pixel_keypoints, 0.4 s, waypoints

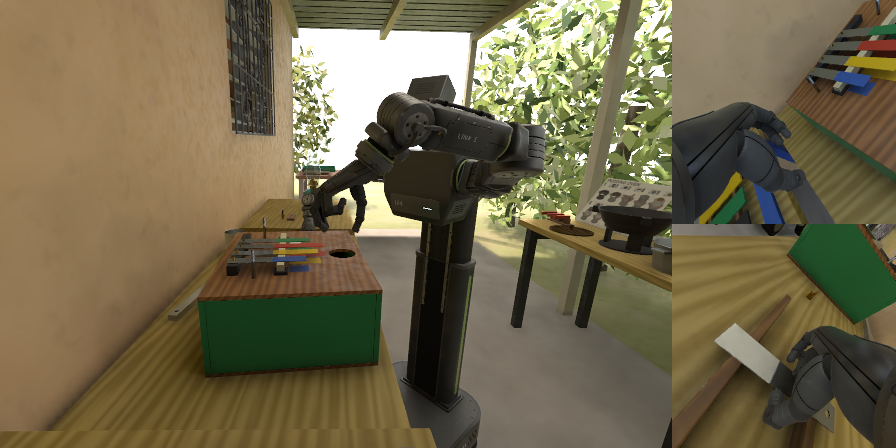R -116 86 1539, -2 97 25, 3 25 -97, 25, tips 13 13 90, 13 65 91, 5 36 62, -8 34 55, -18 33 50. L 7 3 563, -2 97 26, 99 5 -14, 41, tips 13 -12 104, 20 -66 105, 6 -65 105, -8 -34 55, -18 -32 50. Base. Camera 1318, 2 -97 -25

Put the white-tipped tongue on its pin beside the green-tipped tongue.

R475489500475524496475527505t500504500i500492500m500500500r500500500l500500500 L505396500522502499485499501t500500500i500500500m499500501l500500500 B500500500
